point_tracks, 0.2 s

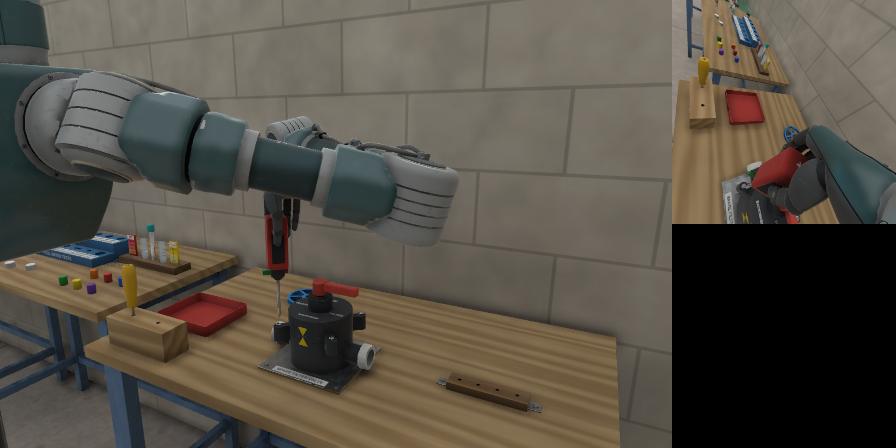R -122 23 931, -2 98 22, -27 -21 94, 37, tips 15 19 124, 21 71 126, 4 71 125, -13 66 122, -28 66 109. Base. Camera 538, -1 -97 -24
0: (273.7, 175.1, 0.905)
1: (276.5, 237.8, 0.904)
2: (272.5, 231.2, 0.958)
3: (0.015, 0.019, 0.124)
4: (0.021, 0.071, 0.126)
5: (0.004, 0.071, 0.125)
6: (-0.013, 0.066, 0.122)
7: (-0.028, 0.066, 0.109)
base: (0.000, 0.000, 0.000)

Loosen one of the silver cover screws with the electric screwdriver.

0: (273.3, 174.5, 0.904)
1: (275.7, 236.4, 0.911)
2: (272.6, 231.5, 0.950)
3: (0.015, 0.043, 0.119)
4: (0.020, 0.057, 0.123)
5: (0.004, 0.064, 0.123)
6: (-0.012, 0.063, 0.121)
